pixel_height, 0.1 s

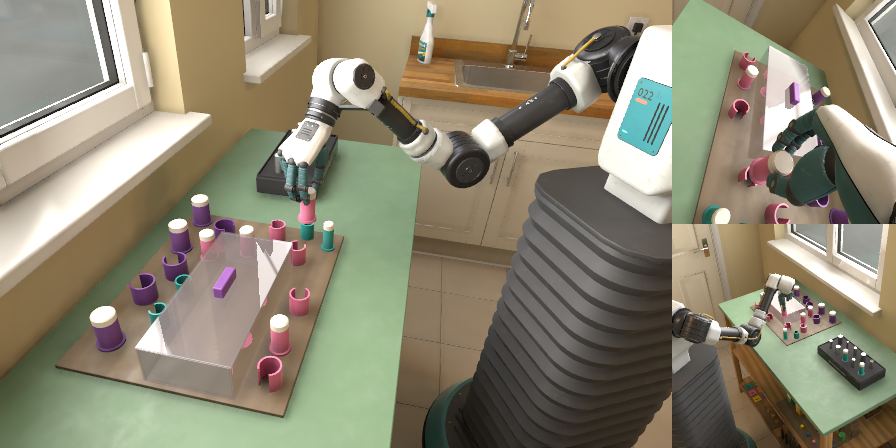R -33 440 770, 0 100 0, -55 0 -84, 24, tips 15 24 125, 24 63 126, 7 64 125, -10 41 58, -21 41 52. Base. Camera 616, 3 55 83, 100 -5 0

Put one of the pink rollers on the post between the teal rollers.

R308177179500515500485t502512497i499491497m500496499r499501499l500501499 B500500500
